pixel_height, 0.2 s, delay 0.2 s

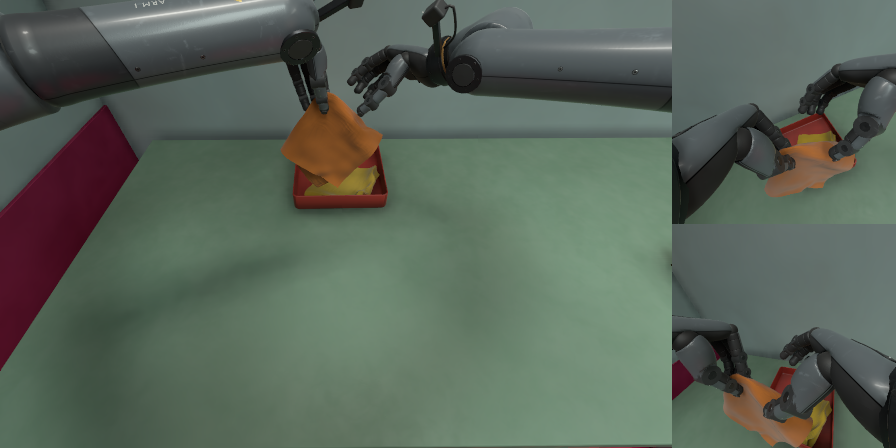R 44 265 538, -74 67 -4, -9 -4 100, 70, tips 17 3 124, 27 89 125, 6 90 125, -16 90 121. L -23 265 516, 23 97 -4, 13 -7 -99, 0, tips 16 -34 124, 24 -51 125, 6 -50 126, -13 -48 121. Base. Head 0 49. Camera 537, 0 75 66, 100 0 0

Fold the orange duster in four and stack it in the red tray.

R372086286500499501500t500500500i500499500m500500500r500500500 L321100273t502477492i499513495m500508496r500500500 B500500500
